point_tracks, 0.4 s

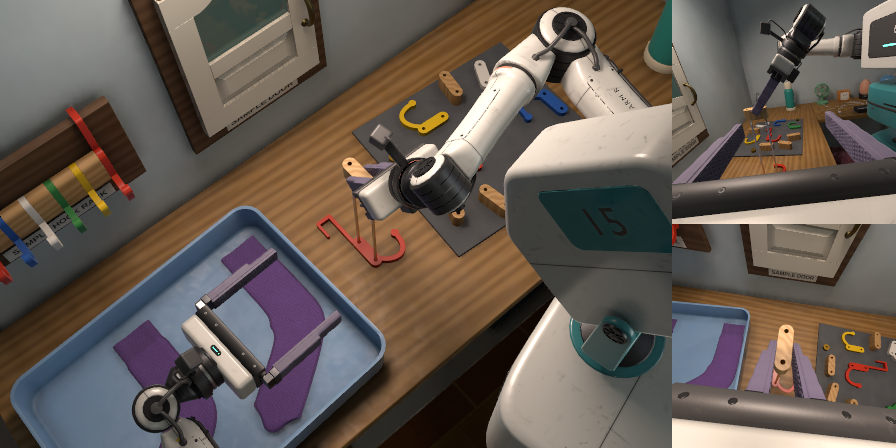R 43 -73 1223, -35 -9 93, 78 -57 24, 23. L -52 94 1111, 73 -59 34, 68 62 -38, 128. Base. Camera 1331, -8 -47 -88
0: (393.7, 180.0, 1.111)
1: (351.4, 184.7, 1.218)
2: (372.4, 169.5, 1.228)
10: (235.1, 341.1, 1.071)
11: (334.1, 321.9, 1.083)
12: (266.2, 255.1, 1.140)
base: (0.000, 0.000, 0.000)

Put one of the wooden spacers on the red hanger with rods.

0: (394.4, 182.7, 1.117)
1: (357.8, 183.1, 1.227)
2: (367.6, 176.1, 1.232)
10: (235.4, 341.2, 1.071)
11: (334.4, 322.0, 1.083)
12: (266.5, 255.2, 1.140)
